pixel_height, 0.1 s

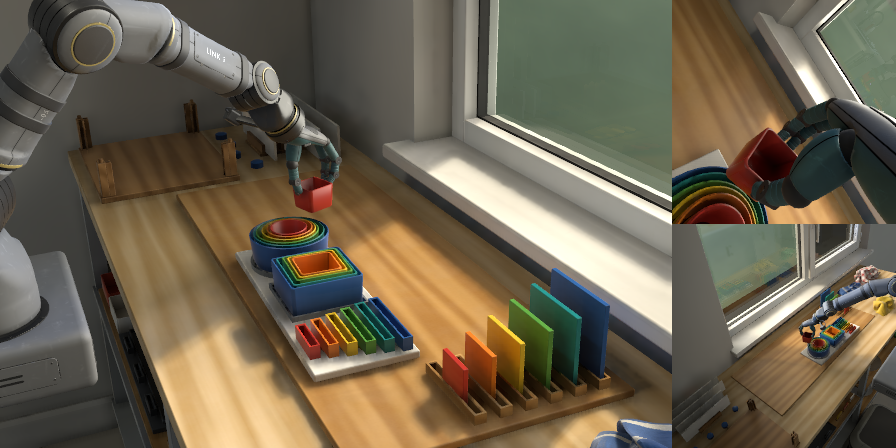R -60 508 1355, 3 100 2, 75 -3 66, 45, tips 13 11 104, 18 68 105, 4 69 105. Base. Camera 651, -2 39 92, 100 4 0

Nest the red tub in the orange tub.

R311195145499517500485t500512499i500492499m500496499
